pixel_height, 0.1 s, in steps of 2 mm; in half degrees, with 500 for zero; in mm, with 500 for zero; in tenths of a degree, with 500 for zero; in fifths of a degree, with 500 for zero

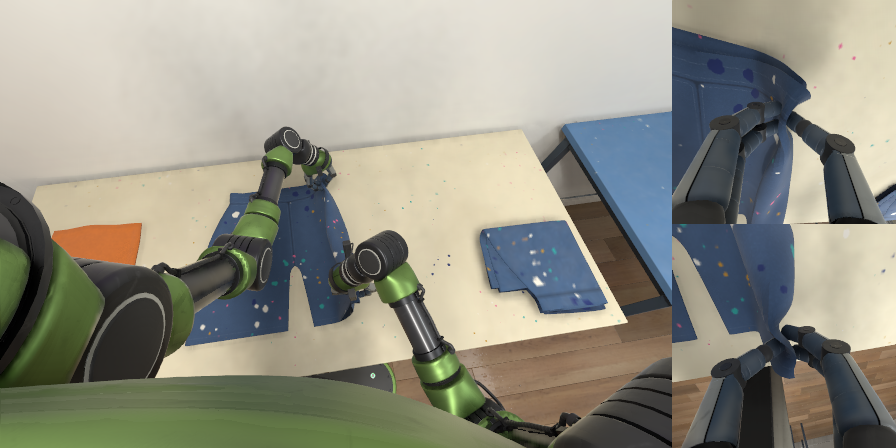R 45 762 202, 14 99 2, 98 -14 15, 0, tips 0 -6 143, 12 6 147, -12 13 142. L -44 842 570, 11 99 2, 95 -12 30, 0, tips 0 8 145, 12 -10 146, -12 -8 146. Base. Head 12 63. Camera 1724, 0 89 45, 100 0 0

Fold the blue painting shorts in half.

R342289490500500498501t500524484i500473485m500490496 L319182445500501498499t500470480i500525487m500525487
